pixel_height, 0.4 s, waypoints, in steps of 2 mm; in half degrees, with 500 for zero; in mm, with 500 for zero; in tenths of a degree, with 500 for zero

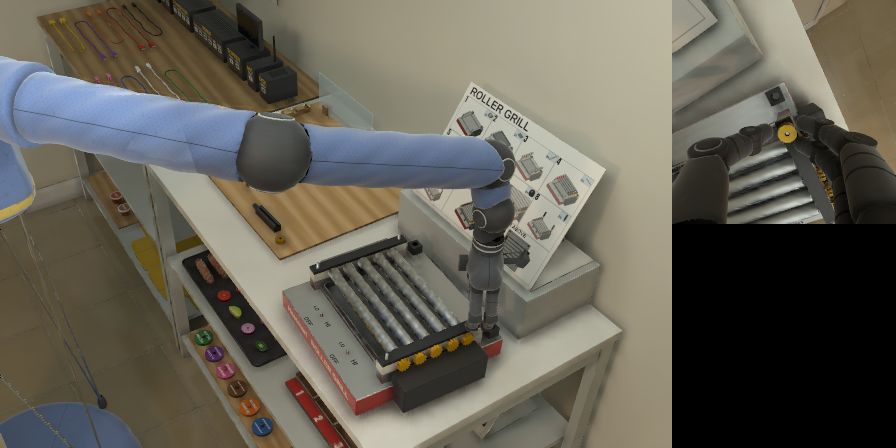R 287 1142 1118, 0 100 1, -1 1 -100, 28, tips 0 -26 176, 15 25 178, -15 25 178. Base. Camera 2160, 0 63 78, 100 0 0

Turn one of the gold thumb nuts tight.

R474312509500451499501t500500500i500499500m500500500 B500500500
